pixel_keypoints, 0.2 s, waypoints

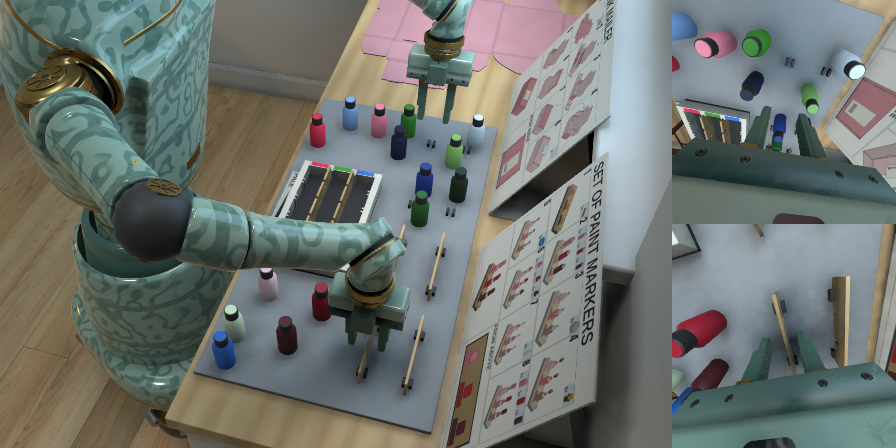R 48 176 1125, 1 68 73, 96 20 -19, 36. L 181 -203 1355, -4 81 59, 96 19 -19, 36. Base. Camera 983, -1 -68 -74

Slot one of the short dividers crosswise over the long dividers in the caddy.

R532600502513665502548677502 L604243500 B500500500
